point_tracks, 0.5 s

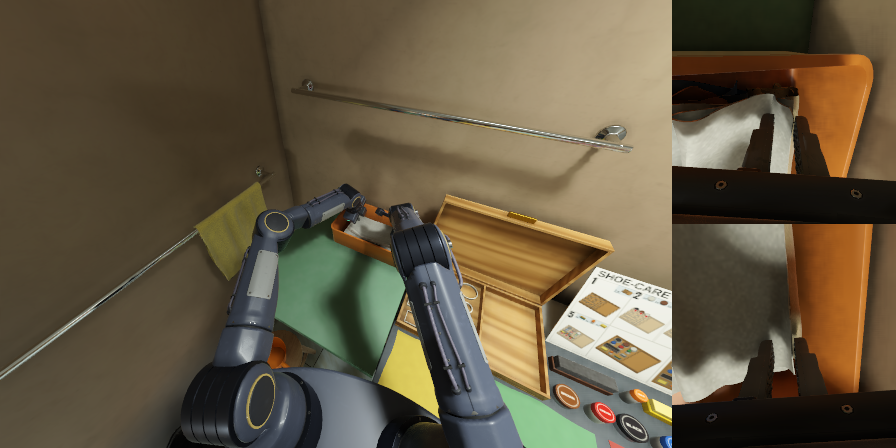R 269 32 919, 27 28 92, 42 -89 15, 18. L 101 -36 987, 26 28 92, 43 -89 14, 17. Base. Head 15 45. Camera 736, 0 -70 -71
0: (400.7, 222.7, 0.809)
1: (398.8, 235.0, 0.917)
2: (402.3, 226.8, 0.922)
10: (352.7, 205.4, 0.876)
11: (359.6, 211.2, 0.990)
12: (356.1, 218.6, 0.984)
base: (0.000, 0.000, 0.000)
head: (0.260, 0.787)

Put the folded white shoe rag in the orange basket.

0: (401.5, 221.8, 0.812)
1: (399.9, 232.8, 0.922)
2: (403.4, 224.6, 0.926)
10: (353.7, 204.8, 0.879)
11: (360.9, 209.4, 0.993)
12: (357.5, 216.9, 0.989)
head: (0.263, 0.786)
